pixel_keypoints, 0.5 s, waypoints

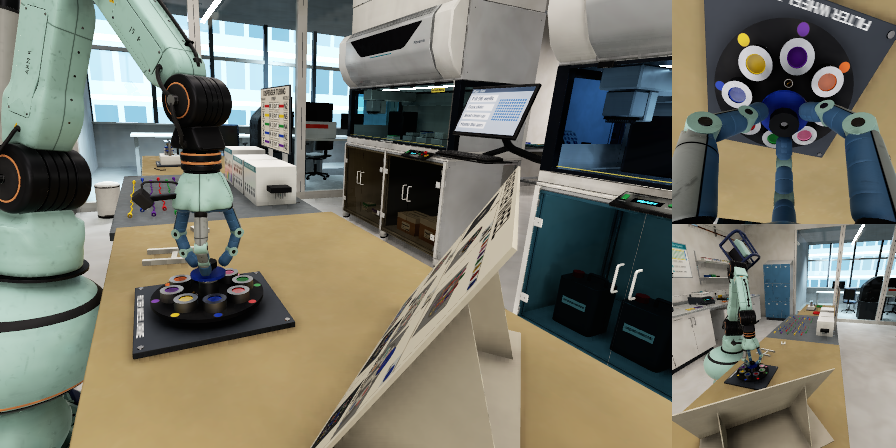R -211 61 647, -3 96 27, -18 -27 95, 36, tips 0 -26 146, 22 13 146, -23 14 146. Base. Camera 328, 4 -96 -27

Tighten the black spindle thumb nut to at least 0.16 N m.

R367447499378560518365548484t500505500i495497500m506497500 B500500500
